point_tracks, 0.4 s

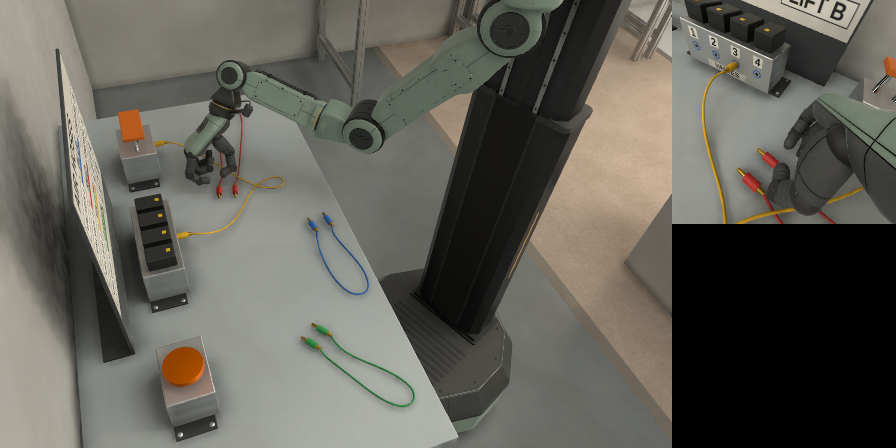R -301 -109 1414, 19 83 53, -90 37 -25, 13, tips 22 34 128, 23 79 131, 8 53 89, -14 48 79. Base. Camera 1013, 5 -67 -74
0: (200.1, 136.2, 1.350)
1: (221.4, 177.3, 1.418)
2: (209.0, 181.8, 1.410)
3: (0.022, 0.034, 0.128)
4: (0.023, 0.079, 0.131)
5: (0.008, 0.053, 0.089)
6: (-0.014, 0.048, 0.079)
base: (0.000, 0.000, 0.000)

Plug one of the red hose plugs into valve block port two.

0: (203.2, 148.1, 1.363)
1: (223.2, 188.6, 1.430)
2: (213.0, 192.4, 1.423)
3: (0.022, 0.039, 0.128)
4: (0.024, 0.074, 0.131)
6: (-0.014, 0.048, 0.080)
